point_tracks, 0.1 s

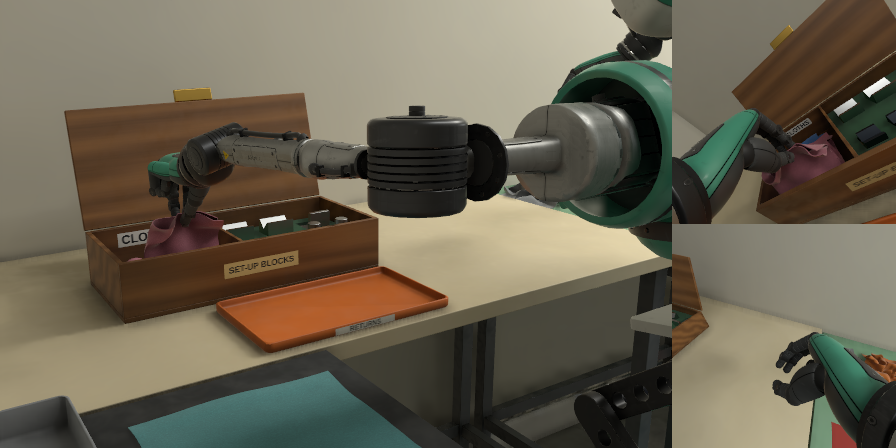R 460 -218 1461, -42 91 -2, -53 -22 82, 18, tips 15 31 124, 24 63 125, 6 63 125, -10 41 66, -21 39 60. L -231 -16 1142, -24 76 61, 48 63 -61, 0, tips 15 -37 126, 25 -52 126, 6 -51 127, -10 -43 56, -22 -42 51. Base. Camera 434, -1 -96 -27
0: (597.2, 54.6, 1.463)
1: (579.7, 111.5, 1.445)
2: (564.4, 109.6, 1.476)
3: (0.015, 0.031, 0.124)
4: (0.024, 0.063, 0.125)
5: (0.006, 0.063, 0.125)
6: (-0.010, 0.041, 0.066)
7: (-0.021, 0.039, 0.060)
10: (191.9, 147.6, 1.069)
11: (184.7, 216.6, 1.136)
12: (180.0, 208.3, 1.148)
13: (0.015, -0.037, 0.126)
14: (0.025, -0.052, 0.126)
15: (0.006, -0.051, 0.127)
16: (-0.010, -0.043, 0.056)
17: (-0.022, -0.042, 0.051)
base: (0.000, 0.000, 0.000)

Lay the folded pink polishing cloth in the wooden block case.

0: (597.2, 54.5, 1.463)
1: (579.8, 111.4, 1.445)
2: (564.4, 109.5, 1.476)
3: (0.015, 0.030, 0.124)
4: (0.024, 0.064, 0.125)
5: (0.006, 0.064, 0.125)
7: (-0.021, 0.040, 0.059)
10: (189.2, 145.8, 1.076)
11: (183.7, 216.1, 1.140)
12: (178.9, 208.3, 1.153)
13: (0.017, -0.062, 0.117)
14: (0.021, -0.041, 0.122)
15: (0.005, -0.040, 0.120)
